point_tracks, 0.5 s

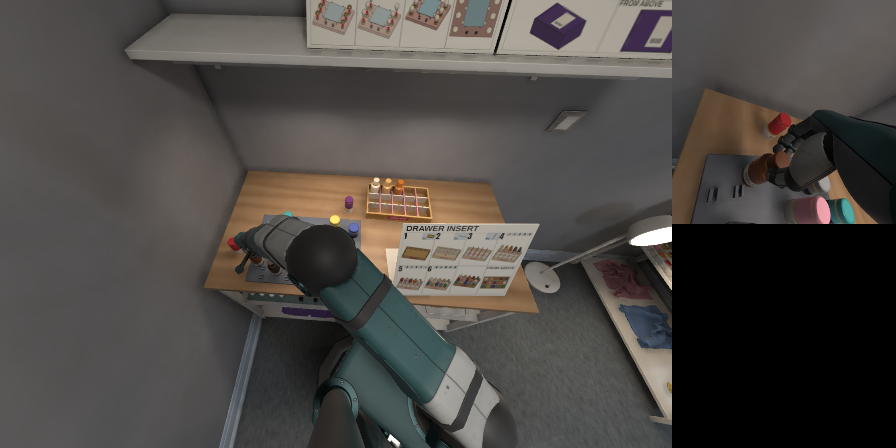R -308 103 817, 0 53 85, -77 -54 34, 22, tips 15 26 125, 24 62 126, 7 63 126. Base. Head 35 58. Camera 850, 0 -53 -85
0: (238.3, 235.3, 0.715)
1: (254.1, 254.5, 0.810)
2: (246.8, 247.8, 0.824)
3: (0.015, 0.026, 0.125)
4: (0.024, 0.062, 0.126)
5: (0.007, 0.063, 0.126)
base: (0.000, 0.000, 0.000)
head: (0.615, 1.014)

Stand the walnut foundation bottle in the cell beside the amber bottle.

0: (236.1, 232.4, 0.700)
1: (250.9, 251.0, 0.797)
2: (246.7, 247.1, 0.806)
3: (0.016, 0.042, 0.121)
4: (0.023, 0.058, 0.124)
5: (0.006, 0.056, 0.123)
